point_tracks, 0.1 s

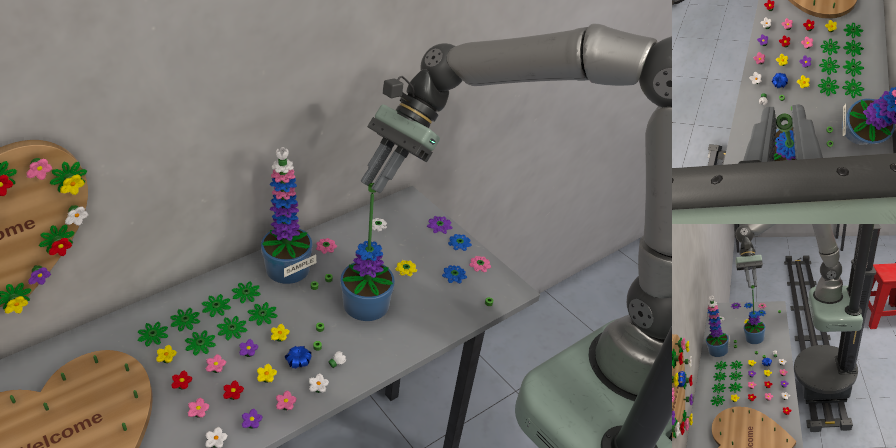R 64 -72 1208, -52 85 10, -69 -48 54, 15. Camera 1050, 1 -75 -66
0: (410.2, 119.6, 1.196)
1: (380.4, 185.4, 1.198)
2: (365.6, 176.0, 1.217)

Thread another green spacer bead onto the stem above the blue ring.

0: (409.8, 124.6, 1.202)
1: (379.2, 189.4, 1.206)
2: (366.3, 181.2, 1.223)
